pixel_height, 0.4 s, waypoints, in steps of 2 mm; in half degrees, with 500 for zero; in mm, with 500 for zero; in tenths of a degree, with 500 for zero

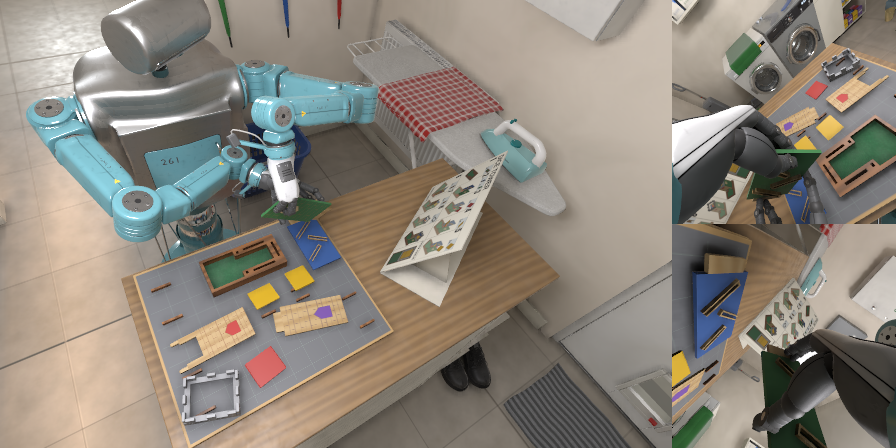R 2 781 620, 52 21 -83, 84 4 54, 96, tips 16 -9 123, 21 106 124, 4 106 126. L -52 697 567, -13 98 15, -52 -19 83, 0, tips 14 -37 124, 22 -51 125, 5 -54 125. Base. Camera 1814, 10 79 60, 99 -12 0

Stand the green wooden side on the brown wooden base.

R301211517500500500500t497502500i500499500m500500500 L277206558500500500499t510471487i497518491m500510496 B500500500
